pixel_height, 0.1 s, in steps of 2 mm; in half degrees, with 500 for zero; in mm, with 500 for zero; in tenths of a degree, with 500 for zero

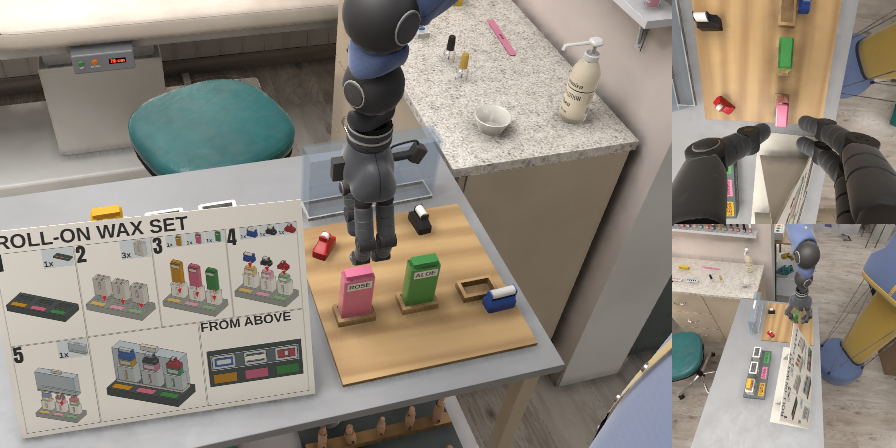R 76 779 768, 1 100 -3, 28 -3 -96, 35, tips 0 -29 177, 15 28 178, -15 28 178. Base. Camera 1831, 4 70 71, 100 -5 0

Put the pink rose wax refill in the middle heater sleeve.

R359251511500500501501t500500500i500500500m500500500 B500500500
